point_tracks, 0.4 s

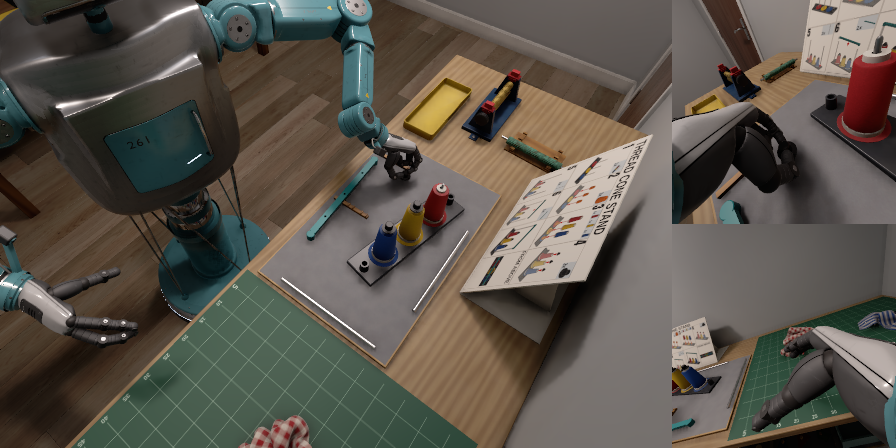R -367 129 689, 75 -8 66, 49 73 -47, 96, tips 15 -12 123, 21 106 124, 4 106 125. L 182 -125 1067, 19 78 59, -86 43 -29, 4, tips 18 -33 106, 19 -60 107, 6 -44 64. Base. Camera 860, 1 -55 -84
0: (32.6, 314.7, 0.610)
1: (112.2, 272.0, 0.717)
2: (128.4, 328.0, 0.662)
3: (0.015, -0.012, 0.123)
4: (0.021, 0.106, 0.124)
5: (0.004, 0.106, 0.125)
10: (399.7, 134.3, 0.996)
11: (400.3, 177.5, 1.064)
12: (407.6, 173.9, 1.071)
13: (0.018, -0.033, 0.106)
14: (0.019, -0.060, 0.107)
15: (0.006, -0.044, 0.064)
base: (0.000, 0.000, 0.000)

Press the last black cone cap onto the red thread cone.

0: (32.6, 314.8, 0.610)
1: (112.3, 272.0, 0.717)
2: (128.4, 328.1, 0.662)
10: (423.9, 123.6, 0.908)
11: (418.0, 171.8, 0.975)
12: (425.8, 170.4, 0.978)
13: (0.019, -0.040, 0.102)
14: (0.020, -0.053, 0.103)
